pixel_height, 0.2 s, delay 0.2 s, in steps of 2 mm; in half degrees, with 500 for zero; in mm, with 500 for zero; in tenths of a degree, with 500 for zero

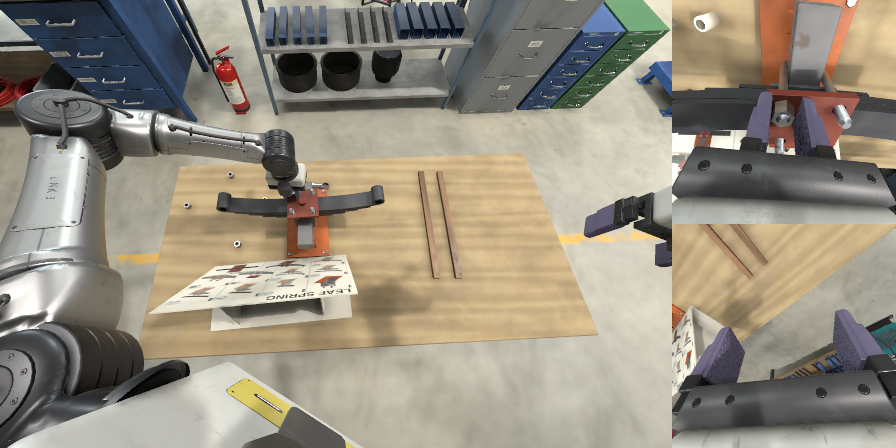R 463 359 120, 0 100 0, 89 0 -46, 94. L -128 608 349, 0 100 1, 100 0 -5, 26. Base. Camera 1596, 0 93 38, 100 0 0

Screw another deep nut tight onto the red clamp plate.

R629238618 L291190494500399500500 B500500500
